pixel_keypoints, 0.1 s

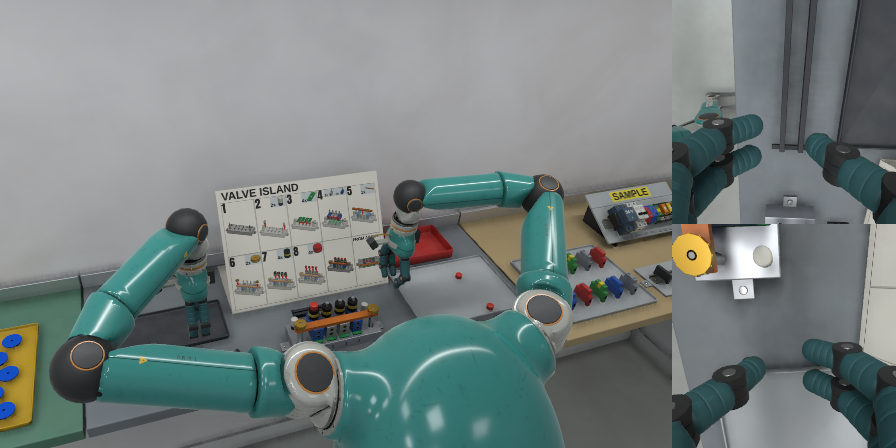R 137 127 1356, -10 80 60, -36 -59 73, 24, tips 0 -21 146, 12 20 146, -12 20 147. L -280 199 1136, -7 82 57, -35 -55 76, 28, tips 0 23 145, 12 -22 147, -12 -23 147. Base. Camera 982, 7 -82 -57

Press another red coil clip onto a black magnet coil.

R584513524580581521571561524t500500500i500500500m500500500 L356578500359632502363659498t500499500i500500500m500500500 B500500500
